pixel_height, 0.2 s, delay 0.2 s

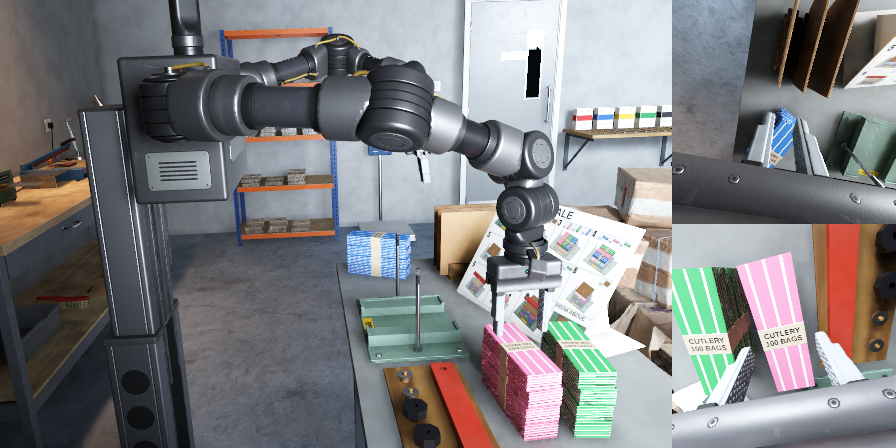R 298 423 843, 0 100 0, -99 0 -13, 67. L 247 300 1541, 15 99 1, 6 0 -100, 22. Base. Camera 583, -1 27 96, 100 3 0

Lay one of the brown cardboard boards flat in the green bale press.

R519324160 L457190251501501500500
